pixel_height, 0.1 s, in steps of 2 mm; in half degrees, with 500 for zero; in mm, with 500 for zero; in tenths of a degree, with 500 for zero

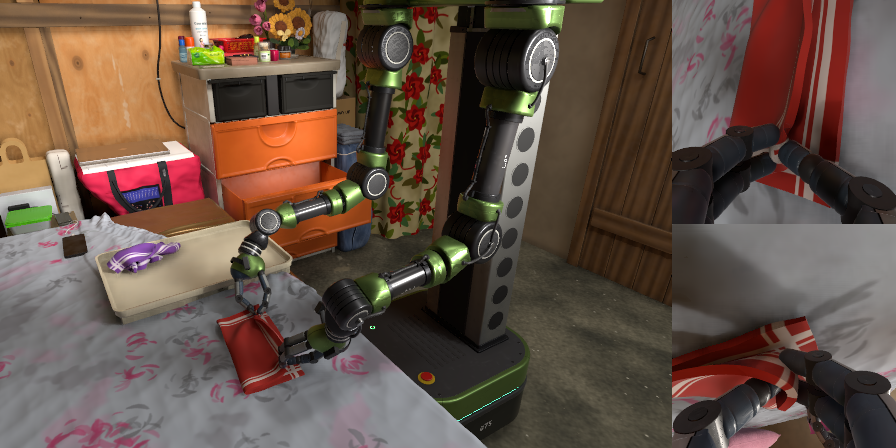R -205 690 990, 26 72 -64, 96 -13 25, 0, tips 0 -5 145, 12 5 146, -12 6 146. L -106 690 800, -76 63 15, 63 66 40, 0, tips 0 5 144, 12 -11 146, -12 -12 147. Base. Camera 1192, 0 41 91, 100 0 0

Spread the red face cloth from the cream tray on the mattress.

R257309251500500500500t500528482i500478488m500477488 L289359250t500473483i500522489m500523489 B500500500
